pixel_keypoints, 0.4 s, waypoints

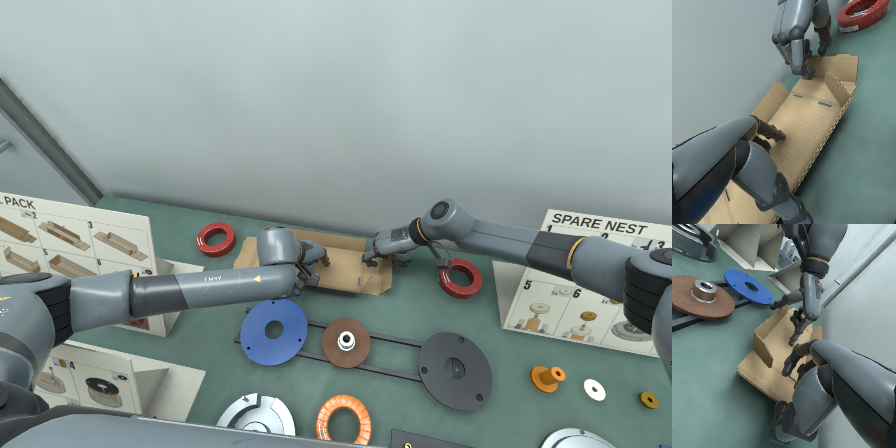R 126 105 785, -4 61 79, -99 -14 6, 21, tips 17 21 105, 26 73 109, 6 44 75, -13 40 67. L -64 133 779, -9 72 69, -51 56 -65, 71, tips 17 13 122, 29 -105 124, 6 -44 75, -13 -40 67. Base. Head 6 52. Camera 718, 0 -62 -79

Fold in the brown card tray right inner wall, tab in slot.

R540518516548559506535558512t500506500i500500500m500500500r500500500 L477530516463597505484561514t500500499i501494497m500500500r500500500 B500500501 E499499
